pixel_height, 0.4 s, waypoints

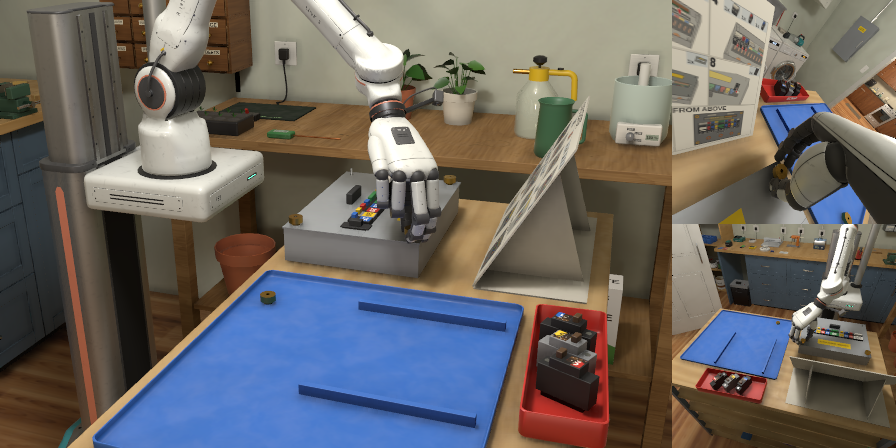R 128 504 1282, -2 100 0, 28 1 -96, 29, tips 22 41 177, 34 91 178, 9 91 177, -14 57 94, -30 56 84. Base. Camera 599, -1 36 93, 100 2 0

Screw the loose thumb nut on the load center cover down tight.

R411226095500483499494t499500499i500493500m500493500r500501501l500500499 B500500500
